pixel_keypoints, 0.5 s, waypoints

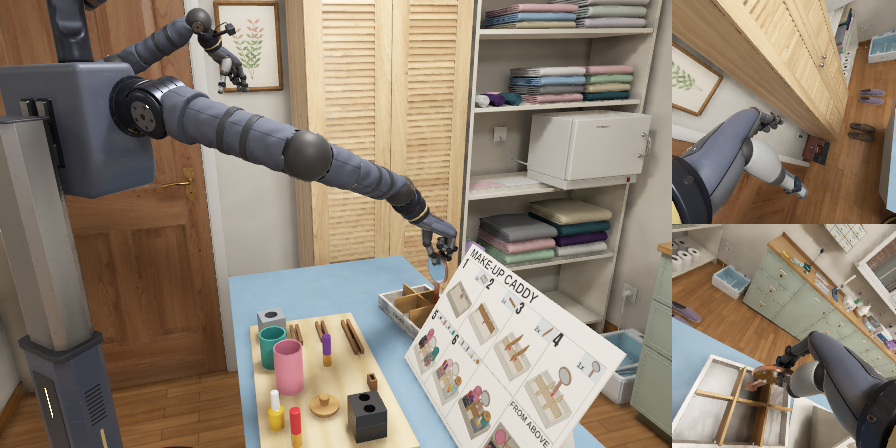R 259 90 1178, 6 95 32, 98 -11 14, 1, tips 11 38 124, 25 52 125, 8 56 124, -10 43 56, -22 42 51. L -330 -433 1494, 3 95 32, -49 29 -82, 96, tips 15 12 123, 21 -106 124, 4 -106 125, -13 -107 122, -28 -104 102. Base. Camera 632, -3 -95 -32

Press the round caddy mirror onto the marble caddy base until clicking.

R601483500597551500602549499t502510497i498495499m499496498r500500500l500500500 L393239500 B500500500
